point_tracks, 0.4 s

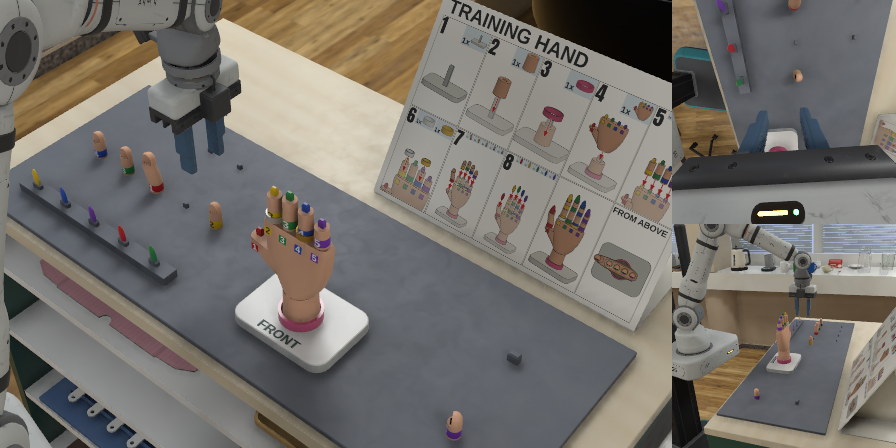R -169 -89 1353, 0 73 68, 64 -53 57, 38. Camera 1906, 0 -73 -68
0: (192.2, 73.9, 1.272)
1: (184.9, 163.9, 1.337)
2: (217.2, 141.5, 1.369)

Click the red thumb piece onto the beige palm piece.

0: (156.9, 67.6, 1.349)
1: (151.5, 152.6, 1.415)
2: (182.8, 131.5, 1.448)
